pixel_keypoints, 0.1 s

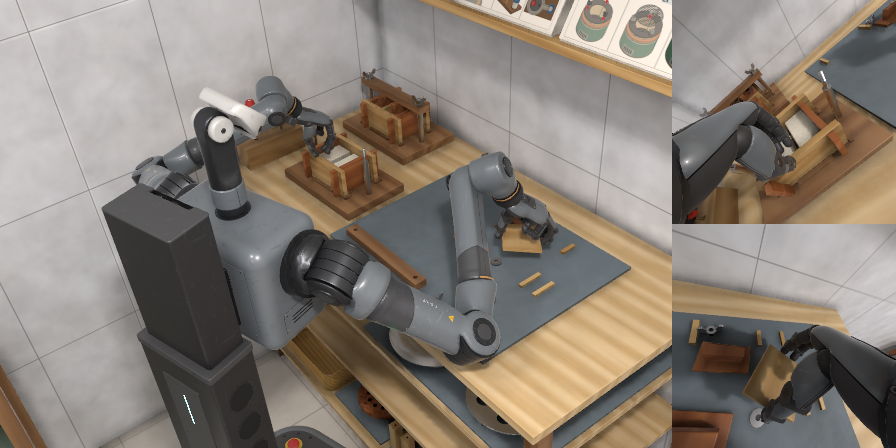R 419 24 1697, -4 71 71, 100 6 0, 83, tips 16 -5 123, 28 94 125, 6 95 125, -14 42 56. L -37 -196 1991, 13 80 58, -86 38 -34, 13, tips 16 -30 124, 25 -60 125, 6 -58 124, -14 -43 57. Base. Camera 1163, -12 -79 -60

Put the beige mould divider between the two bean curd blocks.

R677445507640496505677500514t501512502i500494501m500494500r500500500 L477316487481383483495375482t500504500i501495500m500494500r500501502 B500500500
